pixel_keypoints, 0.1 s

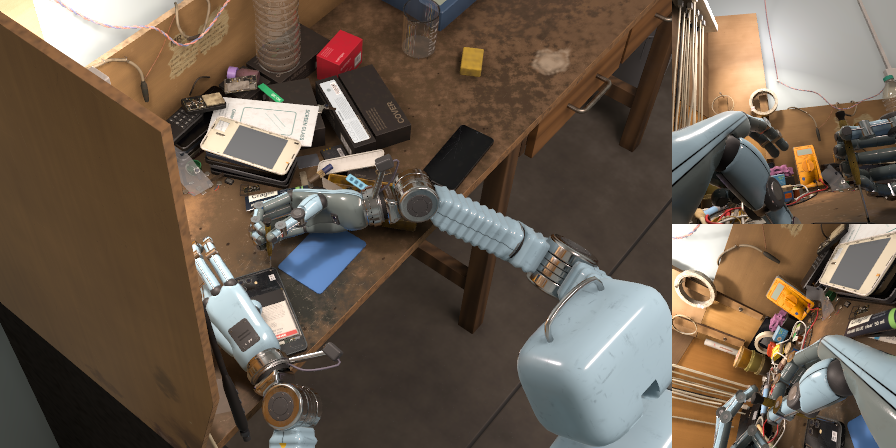R -106 15 1620, -55 57 -61, -81 -20 55, 4, tips 18 76 127, 24 94 124, 7 100 128, -11 108 123, -28 111 106. L -165 84 1608, -11 -27 96, 60 75 28, 108, tips 15 -30 126, 25 -155 128, 6 -155 127, -9 -63 72, -21 -61 62. Camera 2145, 0 -61 -79

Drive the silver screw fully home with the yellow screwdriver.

R488465496437520502429513501t501507498i499492497m501500500r500500500l500499500 L395619501419623501368533501t499502500r500500500l501500500
